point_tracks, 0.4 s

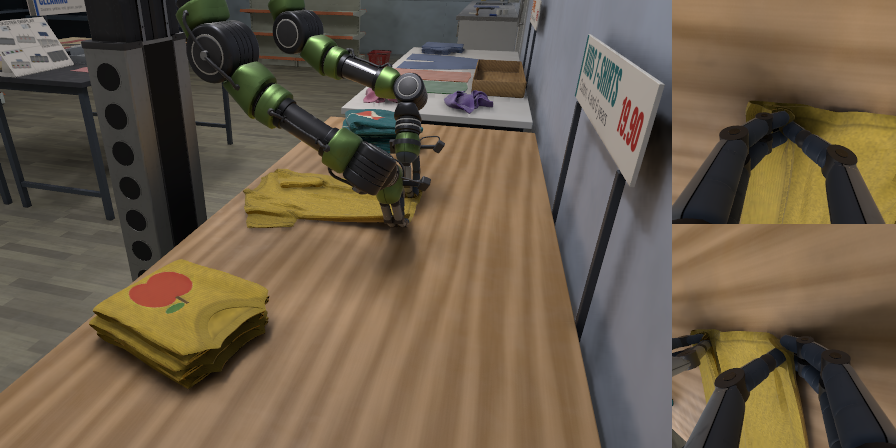R 140 -13 1091, 29 63 72, -23 78 -59, 0, tips 0 -3 144, 12 4 147, -12 5 148. L 184 -83 1236, 13 86 49, -30 51 -81, 0, tips 0 7 145, 12 -3 147, -12 -2 147. Base. Camera 504, 0 -89 -45
0: (387.5, 179.1, 1.004)
1: (399.9, 213.6, 1.096)
2: (398.5, 220.7, 1.085)
3: (0.000, -0.003, 0.144)
4: (0.012, 0.004, 0.147)
5: (-0.012, 0.005, 0.148)
10: (406.7, 144.2, 1.176)
11: (408.7, 191.5, 1.228)
12: (410.1, 187.8, 1.244)
13: (0.000, 0.007, 0.145)
14: (0.012, -0.003, 0.147)
15: (-0.012, -0.002, 0.147)
base: (0.000, 0.000, 0.000)

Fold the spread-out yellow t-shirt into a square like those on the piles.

0: (387.6, 179.1, 1.004)
1: (400.0, 213.7, 1.096)
2: (398.5, 220.7, 1.085)
3: (0.000, 0.027, 0.122)
4: (0.012, -0.023, 0.130)
5: (-0.012, -0.026, 0.130)
10: (404.0, 139.4, 1.153)
11: (408.5, 187.1, 1.207)
12: (410.0, 183.1, 1.223)
13: (0.000, -0.025, 0.123)
14: (0.012, 0.023, 0.130)
15: (-0.012, 0.025, 0.130)
